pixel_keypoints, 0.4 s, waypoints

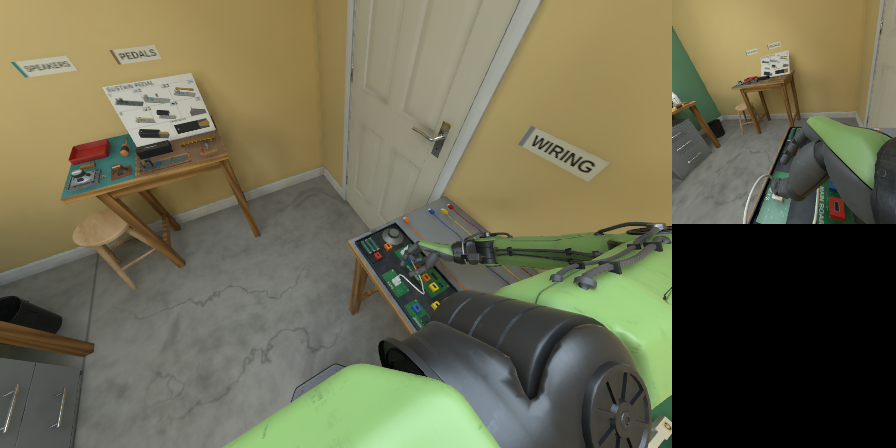R 224 135 695, -62 72 33, -50 -68 54, 12, tips 15 28 124, 15 66 125, 6 43 74, -10 40 66. Base. Head -29 52. Camera 721, 0 -62 -78

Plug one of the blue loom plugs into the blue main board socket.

R611482435590539377582532367t501499500i499501500m500500500r500500500 B500500500
